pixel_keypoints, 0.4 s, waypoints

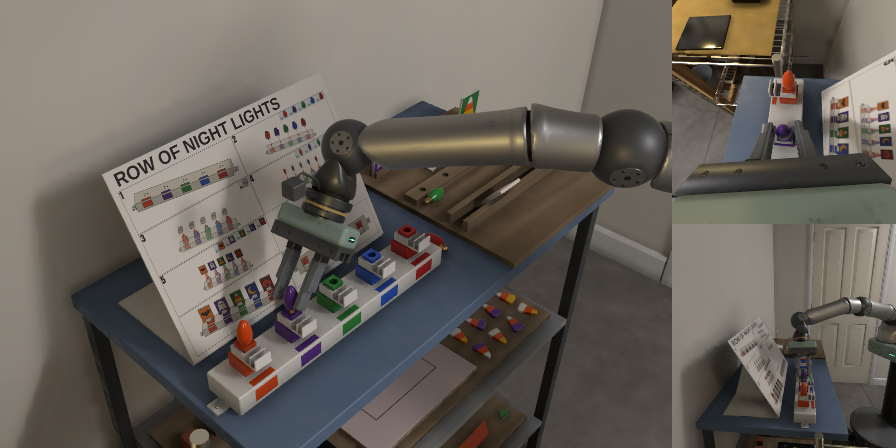R -63 101 1085, -36 93 5, -82 -35 45, 28. Base. Camera 1703, 0 -80 -61

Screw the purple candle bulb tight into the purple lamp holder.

R485487502465614503445599498 B500500500
